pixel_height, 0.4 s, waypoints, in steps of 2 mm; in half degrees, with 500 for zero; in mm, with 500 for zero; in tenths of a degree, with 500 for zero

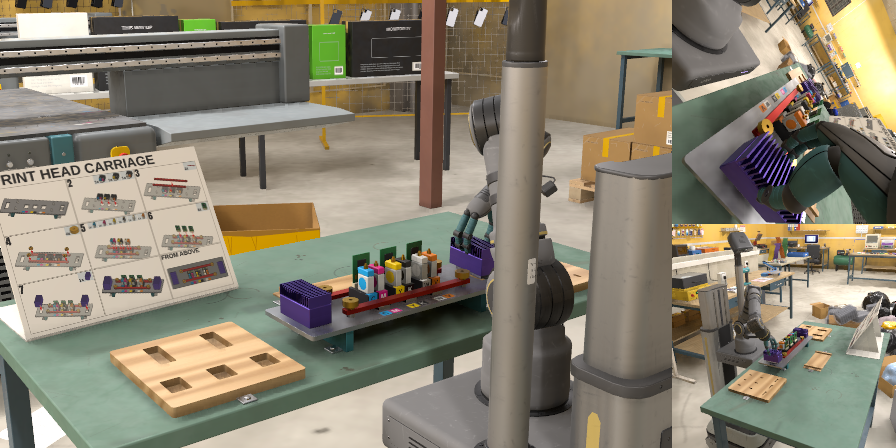R 256 464 1554, -12 98 14, -82 -2 -57, 38, tips 14 13 105, 20 64 105, 6 64 105. Base. Camera 1390, 0 26 97, 100 1 0

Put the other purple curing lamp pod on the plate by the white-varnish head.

R475245462500500500485t503533489i499484496m499484494 B500500500
